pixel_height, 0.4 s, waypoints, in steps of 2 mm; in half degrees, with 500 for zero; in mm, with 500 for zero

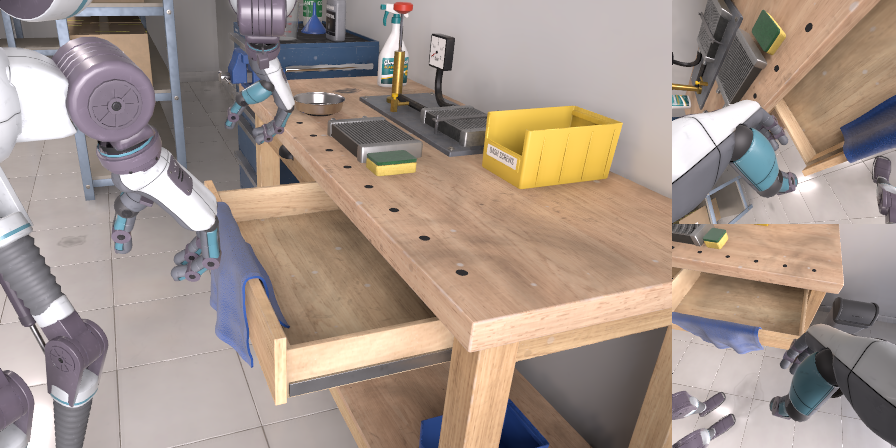R -222 365 669, -46 85 26, 89 42 18, 54, tips 22 21 153, 30 95 154, 6 95 154. L -174 353 1190, -61 78 15, -72 -47 -50, 53, tips 21 -21 153, 30 -95 155, 6 -95 155. Camera 1324, 1 43 90, 100 -3 0

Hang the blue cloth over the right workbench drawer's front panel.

R155251479500500500501t500500500i500500500m500500500 L246128485501500500501t500501500i500500500m500500500
